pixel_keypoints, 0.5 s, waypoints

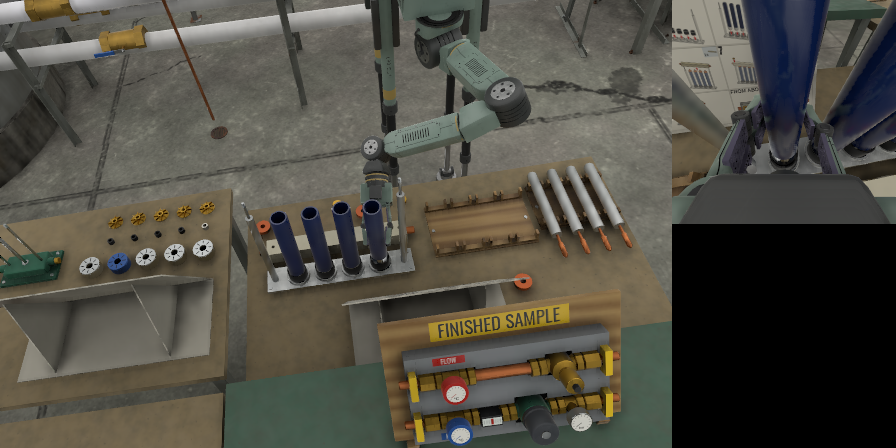R 109 39 1427, -1 99 -17, -99 2 15, 46. Base. Camera 2007, -13 -59 -79

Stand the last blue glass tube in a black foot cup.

R539456509550520506529521505 B500500500
